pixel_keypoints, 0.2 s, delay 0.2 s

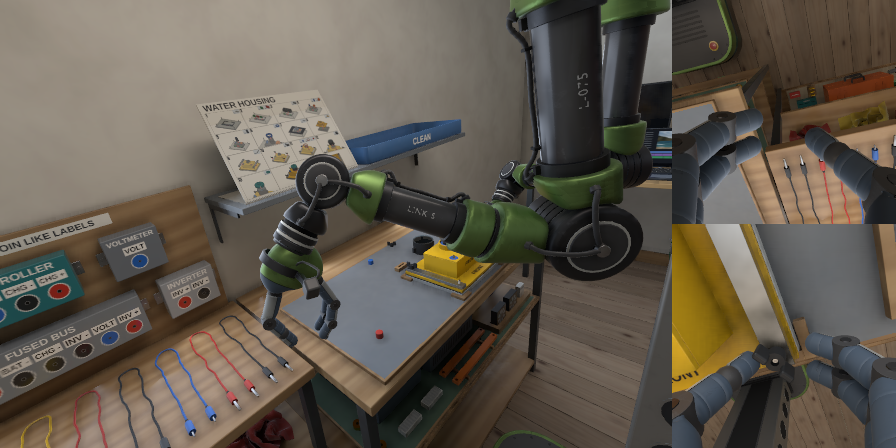R 533 69 1056, 8 95 31, 89 -21 40, 34, tips 0 -27 146, 12 24 147, -12 24 146. L -47 169 499, 15 93 34, -91 26 -31, 32, tips 0 25 145, 12 -24 147, -12 -24 147. Base. Camera 586, -16 -92 -35

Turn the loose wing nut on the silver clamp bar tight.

R662474521653527518666522522t500499500i500501499m500500500 L454558501454667501485649501t500500500i500500500m500500500 B500500500
